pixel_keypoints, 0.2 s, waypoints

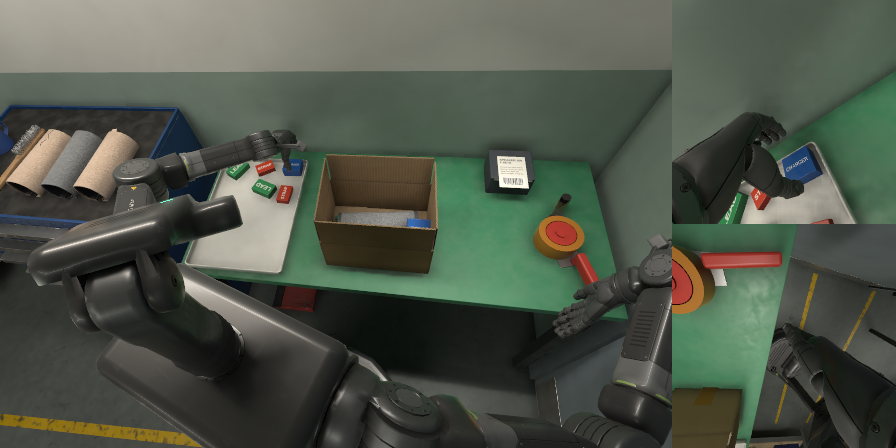R 456 137 791, -73 -10 68, 37 77 51, 27, tips 56 104 75, 26 141 100, 4 150 106, -18 145 98, -40 123 85. L -145 -221 1187, 14 41 90, -10 91 -40, 74, tips 15 -2 124, 21 -91 126, 4 -92 126, -12 -91 122, -27 -90 109. Base. Camera 945, -12 -53 -84

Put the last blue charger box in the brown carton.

R778614500708581498710606502i500503496m500503496r500500500l500499500 L444362499452417498456377501t500501500i500500500m500500500r500500500l499497499 B500500500
